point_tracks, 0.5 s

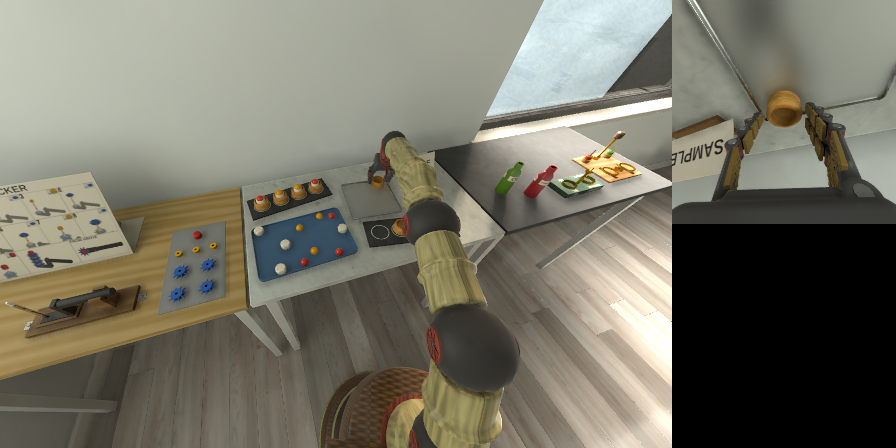R 199 -210 1061, 0 24 97, -100 -1 0, 69. Base. Camera 730, 0 -64 -77
0: (383.6, 164.7, 0.944)
1: (387.8, 177.4, 1.061)
2: (368.4, 177.2, 1.061)
base: (0.000, 0.000, 0.000)

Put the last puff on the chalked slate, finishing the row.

0: (383.1, 166.4, 0.950)
1: (385.6, 178.7, 1.066)
2: (369.9, 178.6, 1.066)
